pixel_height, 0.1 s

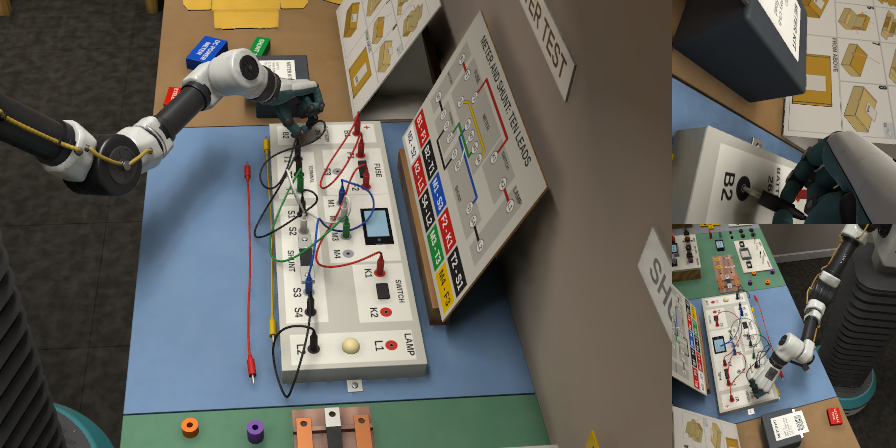R -11 1076 1370, 50 83 -23, 44 -2 90, 0, tips 17 36 106, 19 56 107, 7 45 62, -10 43 55, -22 42 51. Base. Camera 1131, 2 69 72, 100 -3 0

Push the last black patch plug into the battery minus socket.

R308129055499500497501t501508496i502492495m500500501r500500500l501500501 B500500500
